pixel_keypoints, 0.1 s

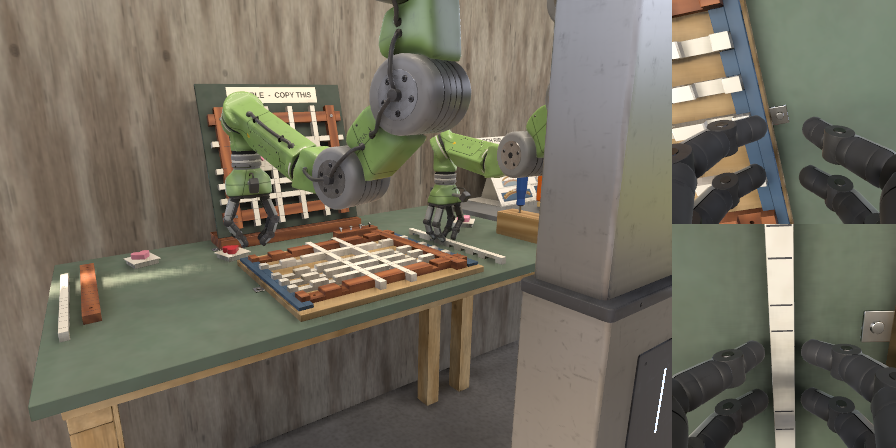R 310 32 1261, 3 97 23, -87 14 -48, 23, tips 18 -20 147, 18 19 147, -18 19 147, -18 -19 147. L -177 30 929, 4 97 23, -95 10 -29, 22, tips 18 19 146, 18 -19 146, -18 -20 146, -18 19 146. Base. Camera 1210, -3 -97 -24

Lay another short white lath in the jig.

R607459501610518500601521503t500503500i500497500m500497500r500503500 L412436500405521499428518501t500500500i500500500m500501500r500500500 B500500500
